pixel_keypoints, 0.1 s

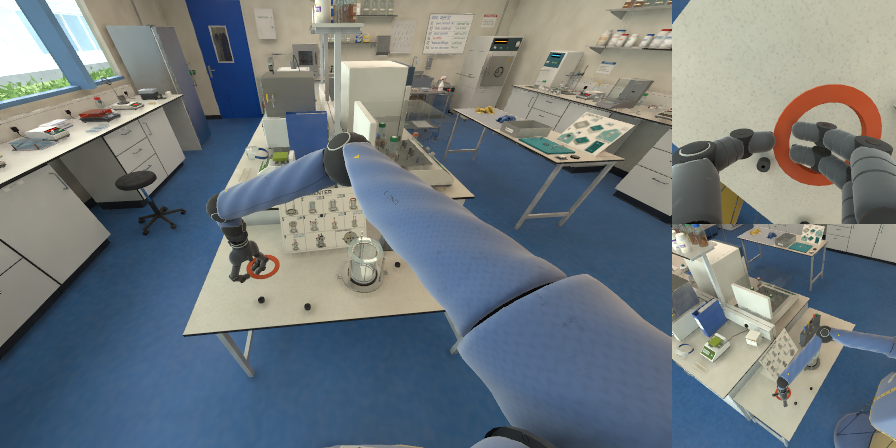R -348 210 932, 0 76 65, 64 -50 59, 17, tips 0 -22 158, 15 18 160, -15 18 160. Base. Camera 1634, 0 -76 -65

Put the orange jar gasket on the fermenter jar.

R409536477414569483420563474t500503499i500497499m500496498 B500500500
